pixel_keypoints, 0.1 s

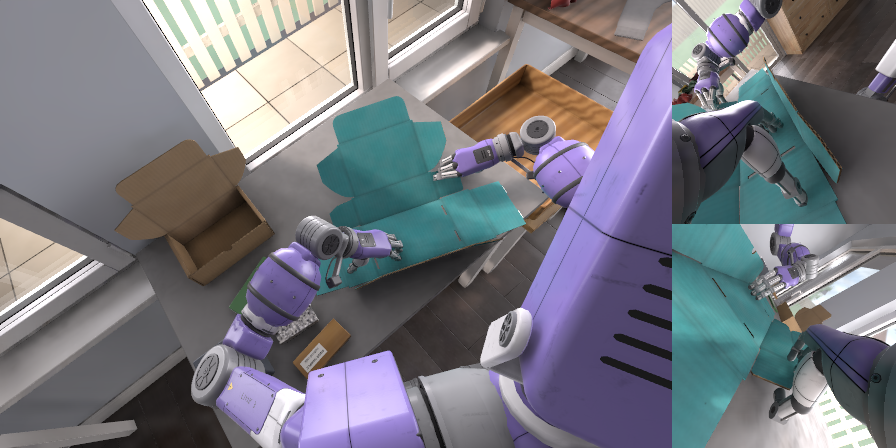R 283 -124 885, -40 16 90, -87 24 -43, 31, tips 16 15 108, 16 79 108, 6 44 74, -10 40 66. L 92 92 813, 10 43 90, -96 29 -3, 96, tips 15 12 123, 21 -106 124, 4 -106 125, -13 -107 122. Base. Camera 795, -14 -44 -89

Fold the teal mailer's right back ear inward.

R642406478614426483597432479t500500500i500500500m500500500r500500500 L538529513513570507559549513t500500500i500500500m500507503r500500500 B500500500
